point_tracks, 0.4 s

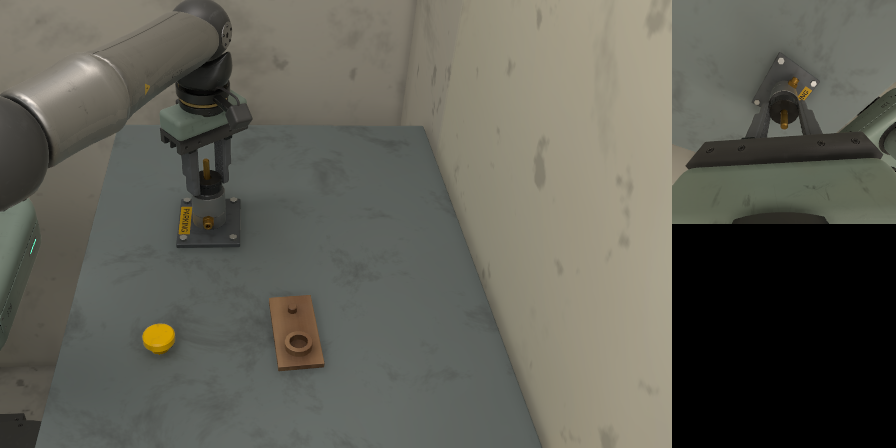R -181 -63 1044, -6 78 62, -72 39 -57, 39. Base. Camera 684, 6 -79 -61
0: (202.9, 103.2, 0.969)
1: (223.6, 171.0, 1.060)
2: (189.4, 185.8, 1.027)
base: (0.000, 0.000, 0.000)

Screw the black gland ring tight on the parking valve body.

0: (202.9, 103.0, 0.970)
1: (225.8, 179.4, 1.044)
2: (188.4, 176.6, 1.044)
